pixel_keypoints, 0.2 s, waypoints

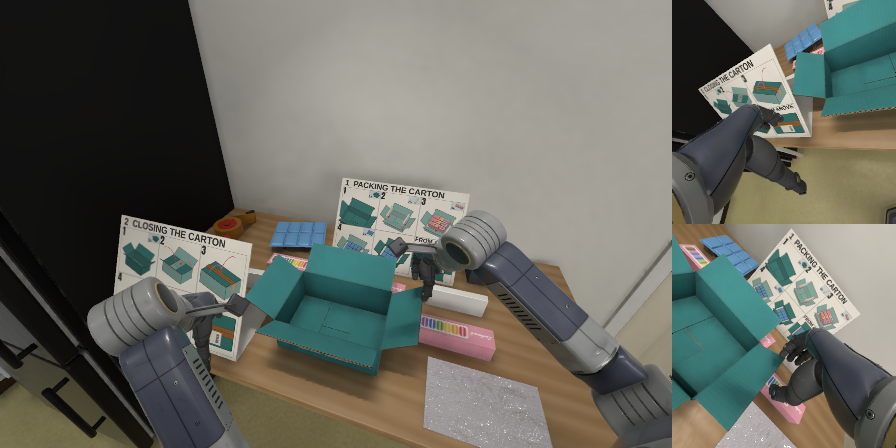R 187 134 629, -1 84 54, 2 -54 84, 47, tips 15 16 125, 21 78 126, 4 79 125, -12 79 122, -27 80 109. L -234 215 536, 0 84 55, 20 54 -82, 96, tips 15 12 123, 21 -106 124, 4 -106 125, -13 -107 122, -28 -104 102. Base. Head -11 33. Camera 683, 0 -84 -55

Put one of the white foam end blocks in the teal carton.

R608508553599584559595560536t501516497i500491498m500496499r500495500l500496500 L358602500 B500500500
